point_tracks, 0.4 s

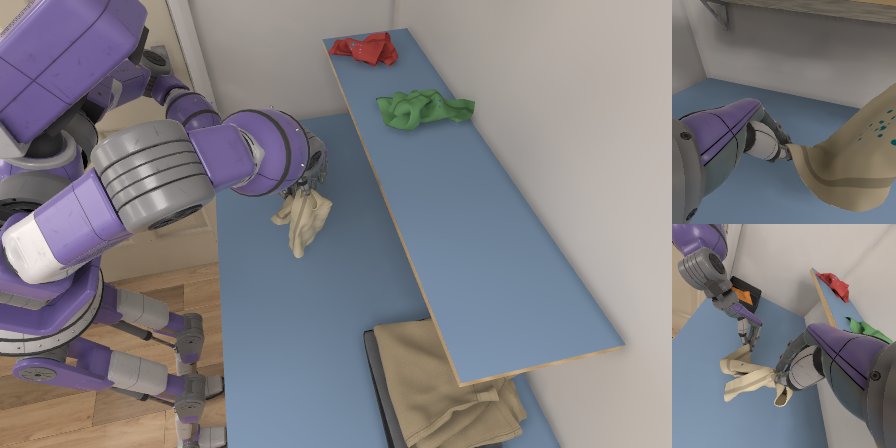R -59 -76 911, 3 65 76, 12 -76 64, 0, tips 16 41 124, 22 54 121, 4 58 126, -13 71 122. L -112 -63 1125, 44 86 27, -76 51 -40, 0, tips 15 -40 126, 23 -51 126, 4 -50 126, -13 -47 122. Base. Camera 1700, -3 -65 -76
0: (301.5, 141.2, 0.820)
1: (305.8, 189.9, 0.905)
2: (307.4, 183.2, 0.918)
3: (0.016, 0.041, 0.124)
4: (0.022, 0.054, 0.121)
5: (0.004, 0.058, 0.126)
6: (-0.013, 0.071, 0.122)
10: (269.3, 156.8, 1.092)
11: (288.5, 200.5, 1.121)
12: (294.7, 196.7, 1.129)
13: (0.015, -0.040, 0.126)
14: (0.023, -0.051, 0.126)
15: (0.004, -0.050, 0.126)
16: (-0.013, -0.047, 0.122)
base: (0.000, 0.000, 0.000)

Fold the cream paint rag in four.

0: (302.8, 160.9, 0.831)
1: (308.1, 207.4, 0.915)
2: (309.3, 200.5, 0.928)
3: (0.021, 0.058, 0.117)
4: (0.020, 0.040, 0.114)
5: (0.004, 0.057, 0.125)
10: (274.0, 140.6, 1.052)
11: (286.3, 187.3, 1.097)
12: (293.4, 184.3, 1.102)
13: (0.016, -0.062, 0.118)
14: (0.020, -0.040, 0.121)
15: (0.004, -0.043, 0.123)
